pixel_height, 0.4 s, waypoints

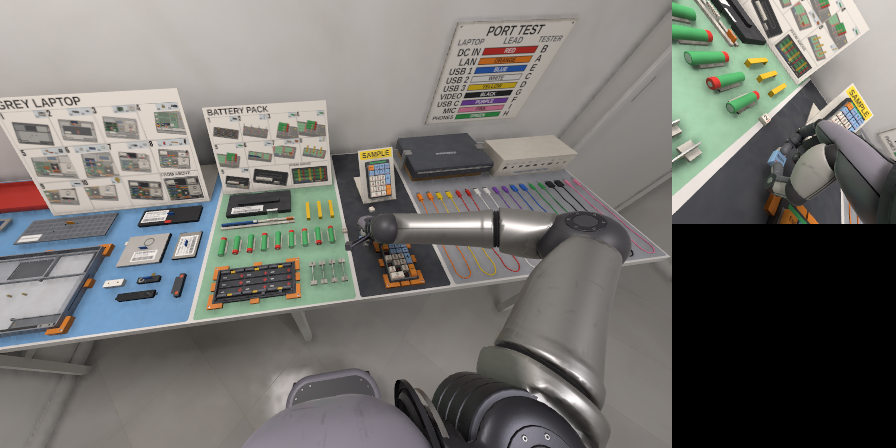R 84 576 392, 0 100 0, -18 0 98, 6, tips 14 25 91, 15 51 92, 6 37 57, -8 34 51. Base. Head -8 52. Camera 621, 0 79 61, 100 0 0

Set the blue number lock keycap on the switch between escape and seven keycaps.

R387248038500506500494t500504499i501496499r500501499 B500500500
